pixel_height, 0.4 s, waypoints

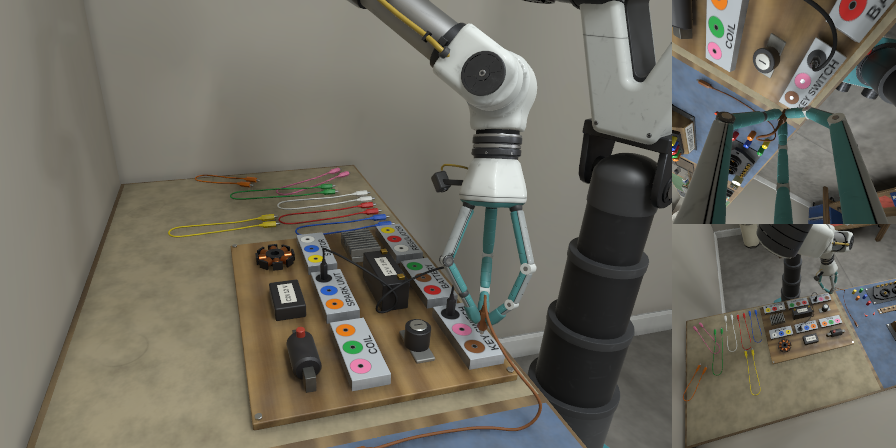R 194 399 541, -4 94 -34, 97 11 20, 7, tips 0 -10 198, 8 4 199, -10 3 198. Base. Camera 474, 0 44 90, 100 0 0

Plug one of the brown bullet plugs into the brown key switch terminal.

R481316070500501501493t500512496i487490494m514490493 B500500500
